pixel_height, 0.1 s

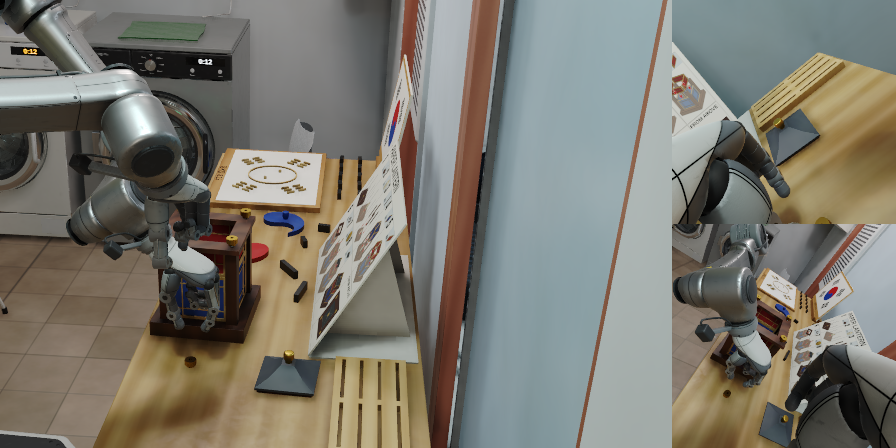R -196 541 1066, 0 100 0, 26 0 97, 26, tips 15 21 122, 17 80 123, 7 47 80, -11 43 71. L -206 761 1259, 0 100 1, -100 -1 8, 15, tips 15 -29 134, 16 -73 135, 7 -47 80, -11 -43 71. Base. Camera 842, 2 41 91, 100 -4 0

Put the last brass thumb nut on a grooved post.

R174256301500500500501t500500500i500500500m500500500r500500500 L189341048499500500501t500500500i499500500m500500499r500500500 B500500500
